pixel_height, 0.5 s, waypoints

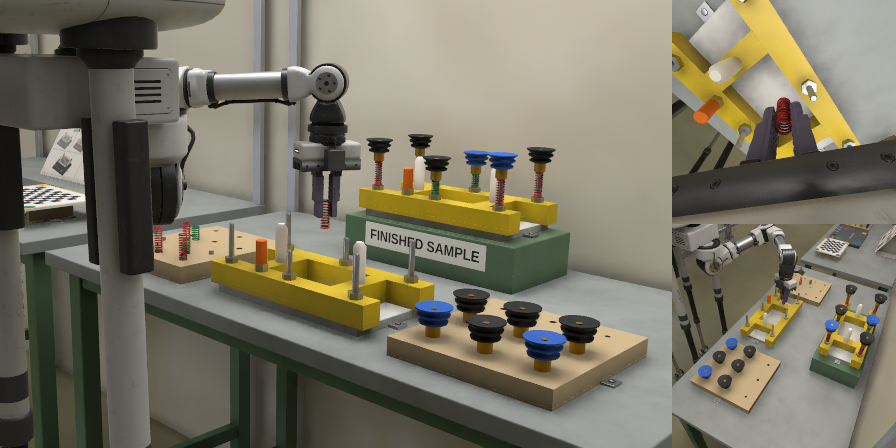R -12 284 1464, 0 100 0, 92 0 39, 16. Base. Camera 407, 0 21 98, 100 -2 0

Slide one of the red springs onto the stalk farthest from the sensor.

R413216133500500500484 B500500500
